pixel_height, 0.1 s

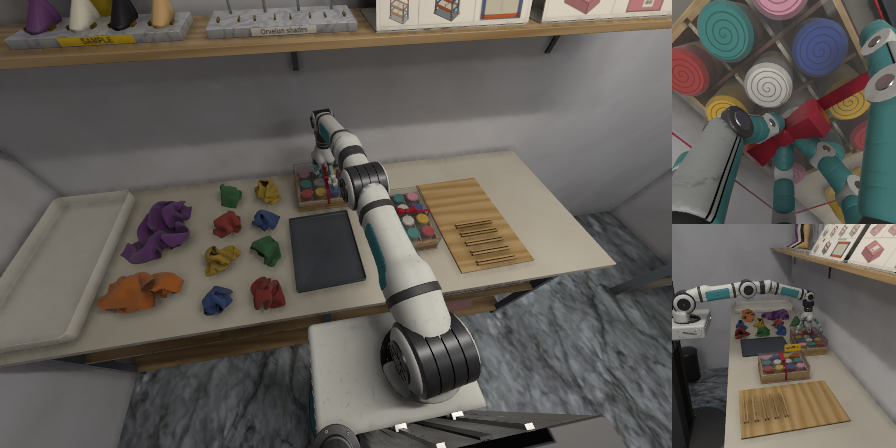R -46 734 807, 0 100 5, -99 1 -15, 13, tips 0 -13 146, 90 -29 145, 9 13 146, -9 12 146, -89 -29 145. Base. Camera 853, 0 81 59, 100 0 0

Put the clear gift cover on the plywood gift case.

R324175100500500500487t500510494i500500499m496491495r504492495l499500500 B500500500
